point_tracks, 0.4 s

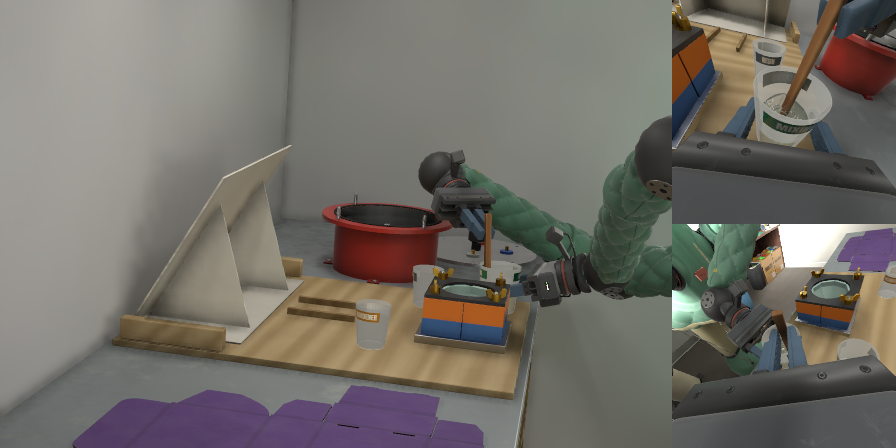R 275 15 2078, 32 56 -77, -93 1 -38, 11. L 294 121 2064, -91 20 36, 33 -17 93, 68. Base. Camera 576, 7 -98 -21
0: (457.1, 196.2, 2.170)
1: (490.5, 230.8, 2.084)
2: (475.9, 231.1, 2.072)
10: (558.5, 277.1, 2.021)
11: (499.1, 283.4, 2.105)
12: (489.7, 294.1, 2.024)
base: (0.000, 0.000, 0.000)

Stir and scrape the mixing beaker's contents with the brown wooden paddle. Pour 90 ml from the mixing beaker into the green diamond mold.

0: (485.3, 198.6, 2.156)
1: (517.5, 233.9, 2.068)
2: (508.0, 234.0, 2.060)
10: (559.7, 276.7, 2.021)
11: (499.9, 283.2, 2.103)
12: (491.0, 293.4, 2.025)
base: (0.000, 0.000, 0.003)
